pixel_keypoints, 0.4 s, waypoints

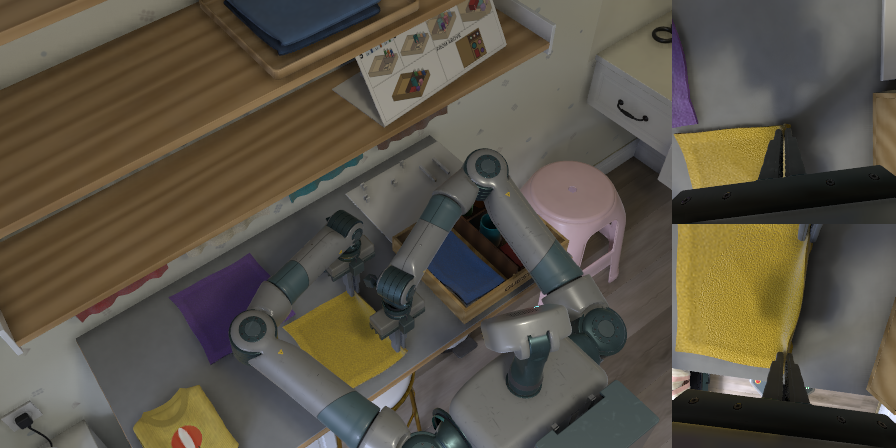R 154 297 1760, 9 63 77, 82 -49 31, 5. L 44 172 1874, 9 63 77, 82 -49 30, 4. Base. Camera 1588, -8 -62 -78

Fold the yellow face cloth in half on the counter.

R578622511576663511581658509 L530540509535577508530582510 B500500500
